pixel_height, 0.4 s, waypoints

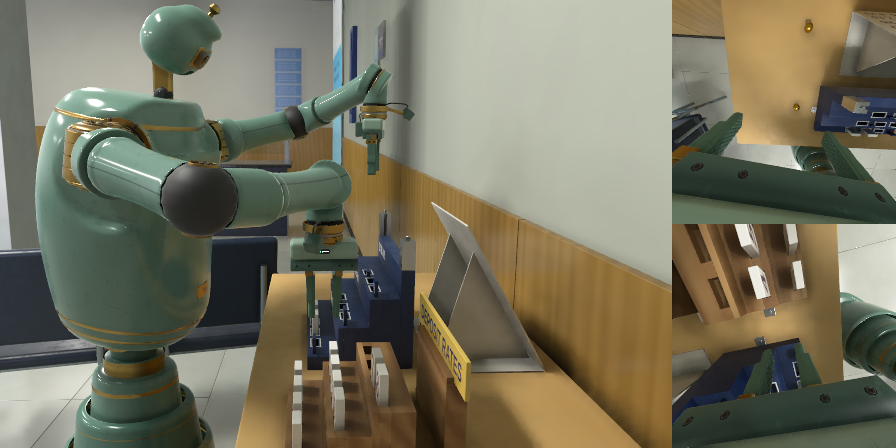R -19 319 988, 0 100 1, -100 0 -5, 30. L 93 119 1504, 0 100 0, -13 0 -99, 110. Base. Camera 441, 0 17 99, 100 -1 0

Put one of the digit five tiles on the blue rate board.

R334337121500501499500 B500500500
